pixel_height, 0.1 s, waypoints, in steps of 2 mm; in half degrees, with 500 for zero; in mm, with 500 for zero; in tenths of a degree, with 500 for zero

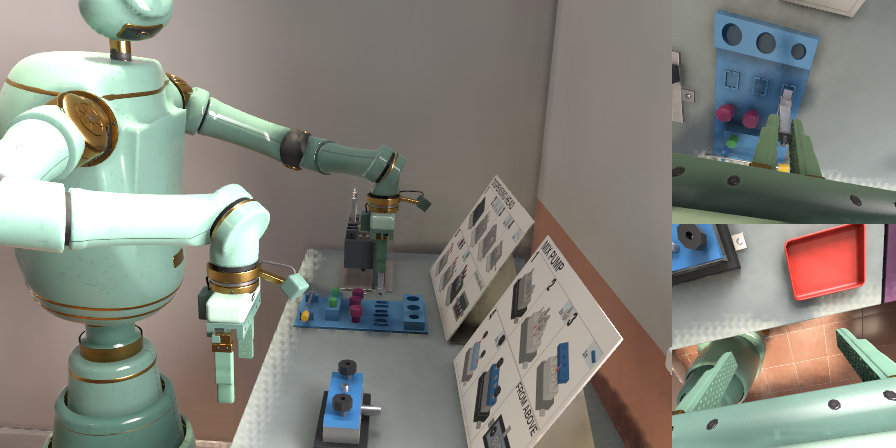R -125 450 824, 0 100 0, -8 0 -100, 110. L 105 487 1351, 1 100 0, -9 0 -100, 13. Base. Camera 1404, 1 28 96, 100 -2 0

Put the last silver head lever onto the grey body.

R236368478 L374255466500499501487 B500500500
